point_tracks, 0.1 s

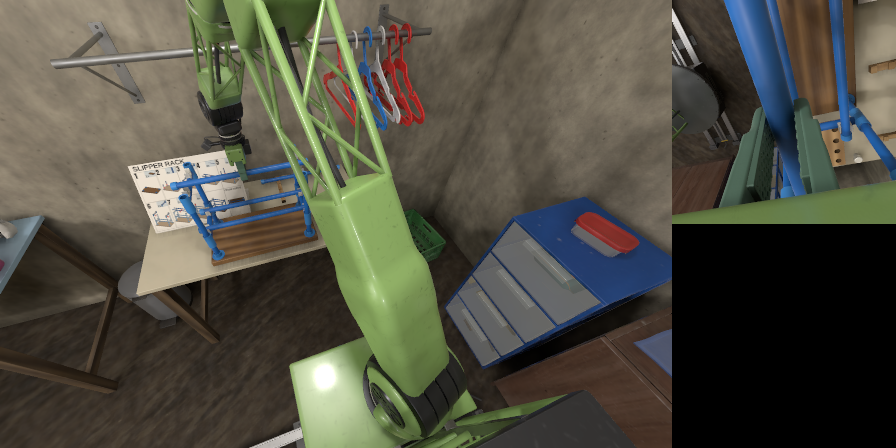R -308 -156 856, 0 66 75, -32 -71 63, 19. Base. Camera 890, 0 -66 -75
0: (233.3, 145.0, 0.766)
1: (244.3, 180.2, 0.844)
2: (243.3, 173.3, 0.868)
base: (0.000, 0.000, 0.000)

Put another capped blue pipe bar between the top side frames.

0: (233.2, 145.9, 0.768)
1: (244.0, 179.2, 0.852)
2: (243.5, 175.7, 0.865)
